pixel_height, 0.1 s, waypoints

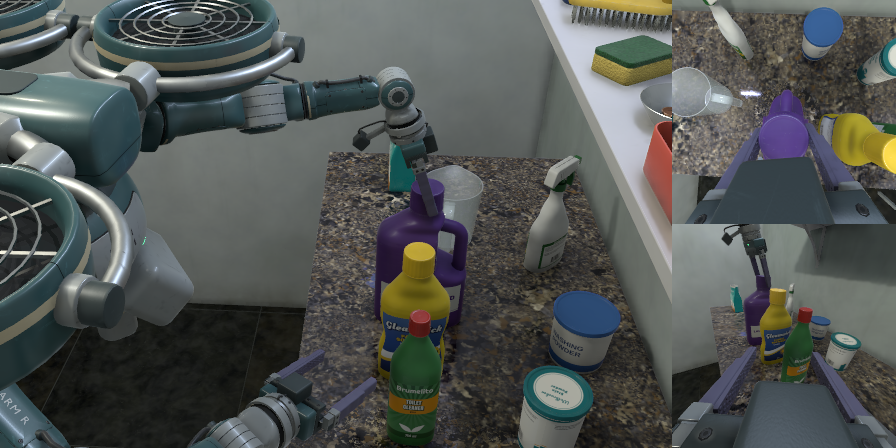R 8 771 714, 57 26 78, 80 0 -59, 80. L 165 725 1091, 31 95 2, 8 0 -100, 60. Camera 1007, 0 58 81, 100 0 0

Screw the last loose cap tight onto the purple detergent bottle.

R341371235500500499500 L426199279500526500492
